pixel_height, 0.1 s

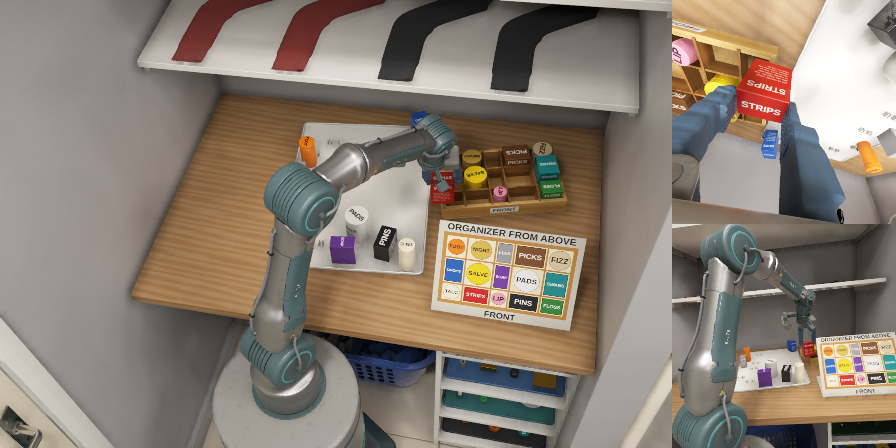R 104 1395 1195, 1 93 36, -100 0 4, 55. Base. Camera 1526, -7 79 61, 100 9 0

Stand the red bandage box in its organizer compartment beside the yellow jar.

R454175132501497499497 B500500500
